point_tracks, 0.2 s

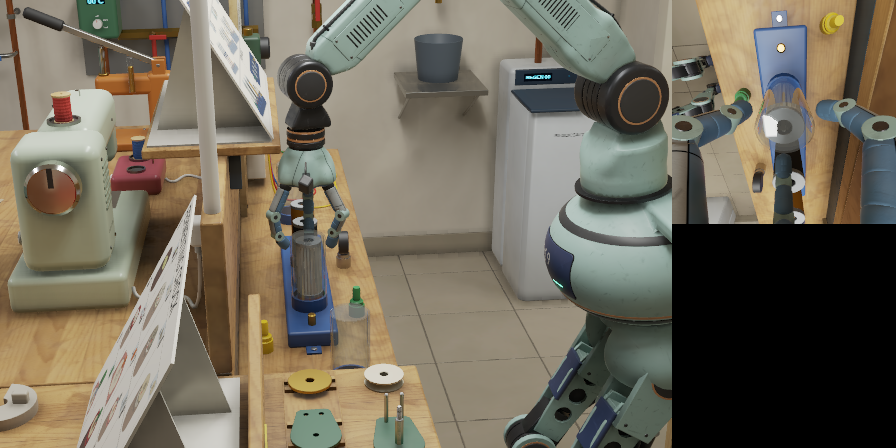R -45 18 1632, 1 94 35, -87 -16 46, 68, tips 0 -42 147, 37 21 147, -37 21 147. Base. Camera 747, -2 -93 -37
0: (305.5, 162.5, 1.590)
1: (330.9, 238.5, 1.612)
2: (283.9, 229.4, 1.652)
3: (0.000, -0.042, 0.147)
4: (0.037, 0.021, 0.147)
5: (-0.037, 0.021, 0.147)
base: (0.000, 0.000, 0.000)

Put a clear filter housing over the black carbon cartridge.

0: (305.2, 162.7, 1.590)
1: (331.8, 238.1, 1.613)
2: (283.1, 230.4, 1.649)
